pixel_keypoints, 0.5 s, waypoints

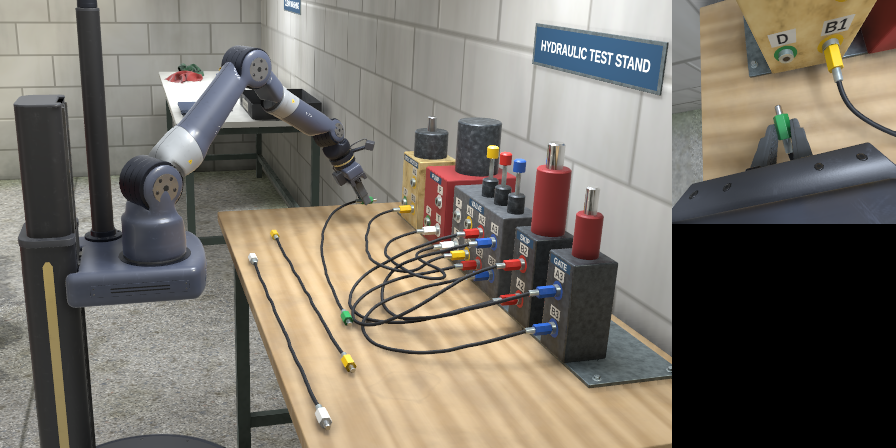R 80 -71 2270, 45 78 43, 36 29 -89, 20. Base. Camera 694, 2 -95 -30

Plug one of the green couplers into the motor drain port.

R520411507538462501541465508 B500500500
